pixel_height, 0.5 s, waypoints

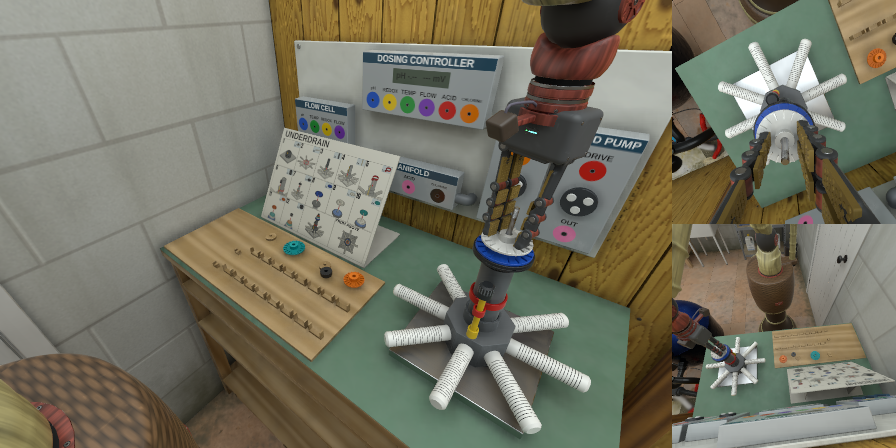R 253 279 391, -1 100 0, -46 -1 89, 33. Base. Camera 571, -2 56 83, 100 3 0

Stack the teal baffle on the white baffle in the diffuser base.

R518200338500500500503 B500500500
